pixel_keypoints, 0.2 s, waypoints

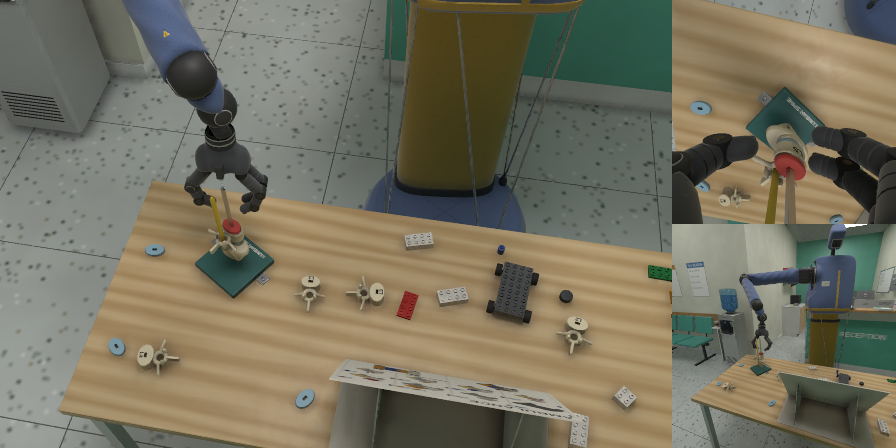R -232 -42 1554, -2 68 73, 100 4 -1, 51, tips 0 -37 160, 15 37 163, -15 37 163. Base. Camera 1415, -1 -56 -83

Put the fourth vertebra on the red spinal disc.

R363407495359473493389463499t500500500i500500500m500500500 B500500500
